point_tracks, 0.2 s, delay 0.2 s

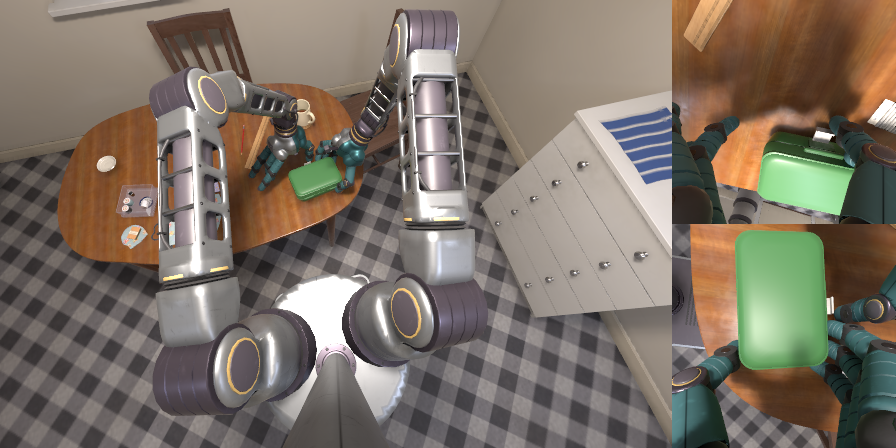R -15 -225 1272, -42 40 81, -37 -89 26, 130, tips 0 -81 232, 37 78 234, 0 78 235, -37 60 234. L -199 -252 1285, -7 40 91, 82 -49 28, 160, tips 0 95 232, 37 -164 206, 0 -92 235, -37 -161 210. Camera 1155, 0 -36 -93
0: (343.9, 154.7, 1.175)
1: (337.9, 186.0, 1.253)
2: (325.4, 156.6, 1.292)
3: (0.000, -0.081, 0.232)
4: (0.037, 0.078, 0.234)
5: (0.000, 0.078, 0.235)
6: (-0.037, 0.060, 0.234)
10: (287.4, 148.2, 1.175)
11: (306.9, 156.7, 1.310)
12: (271.4, 174.7, 1.260)
13: (0.000, 0.095, 0.232)
14: (0.037, -0.164, 0.206)
15: (0.000, -0.092, 0.235)
16: (-0.037, -0.161, 0.210)

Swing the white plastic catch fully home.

0: (343.8, 154.6, 1.175)
1: (337.2, 184.5, 1.255)
2: (325.9, 158.1, 1.290)
3: (0.000, -0.062, 0.231)
4: (0.037, 0.063, 0.234)
5: (0.000, 0.057, 0.234)
10: (287.7, 149.2, 1.174)
11: (307.3, 157.6, 1.309)
12: (271.6, 175.7, 1.258)
15: (0.000, -0.093, 0.235)
16: (-0.037, -0.165, 0.205)
